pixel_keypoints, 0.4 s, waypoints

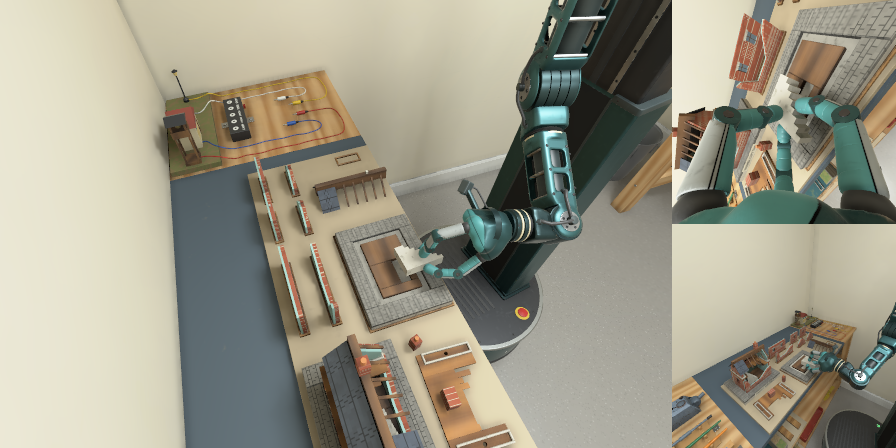R 175 62 716, -84 40 37, 54 46 71, 21, tips 0 -10 146, 21 12 152, -20 11 152. Base. Camera 705, -4 -60 -80

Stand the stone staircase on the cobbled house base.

R631508426574553480583559459t500499500i481489490m518489490 B500500500
